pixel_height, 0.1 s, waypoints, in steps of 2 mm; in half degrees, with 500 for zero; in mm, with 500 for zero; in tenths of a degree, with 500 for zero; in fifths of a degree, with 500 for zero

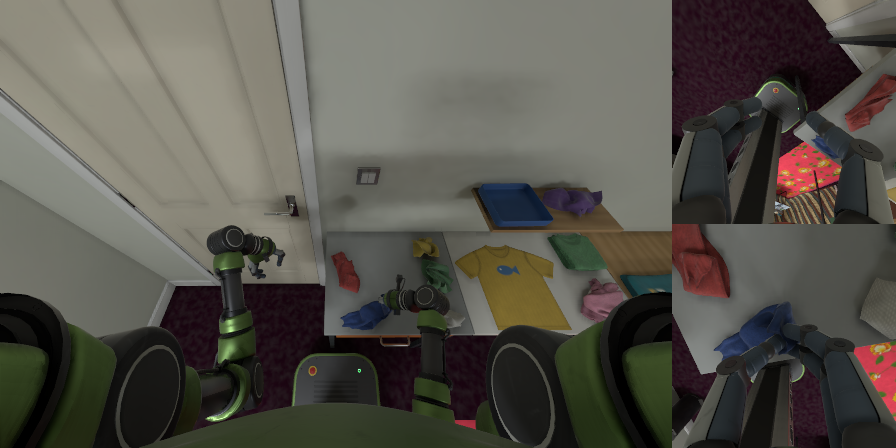R 202 863 242, 0 98 22, 99 3 -12, 0, tips 0 -5 145, 12 7 146, -12 7 147. L -236 750 332, 1 100 -9, 82 4 57, 49, tips 0 34 145, 12 -32 146, -12 -32 146. Base. Head 0 55. Camera 1798, 0 82 57, 100 0 0

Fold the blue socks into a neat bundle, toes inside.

R391302461498502499500t500531479i500477488m500474485 L269267524499501500499t500500500i500499500m500500500 B500501500 E499500
